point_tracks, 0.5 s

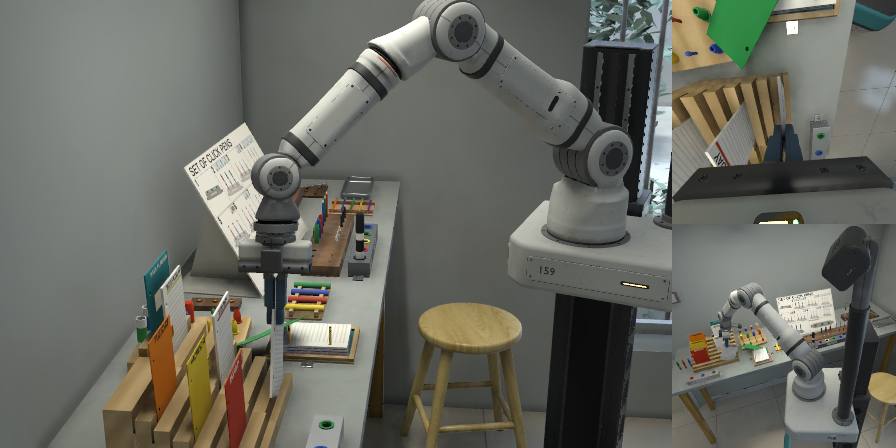R -97 147 1437, -1 99 12, 99 2 -11, 4. Base. Camera 1531, 0 -95 -32
0: (274.7, 240.8, 1.423)
1: (267.2, 314.9, 1.439)
2: (281.8, 315.4, 1.436)
base: (0.000, 0.000, 0.000)

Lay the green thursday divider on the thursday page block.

0: (269.1, 252.5, 1.384)
1: (263.7, 325.0, 1.418)
2: (279.2, 325.5, 1.415)
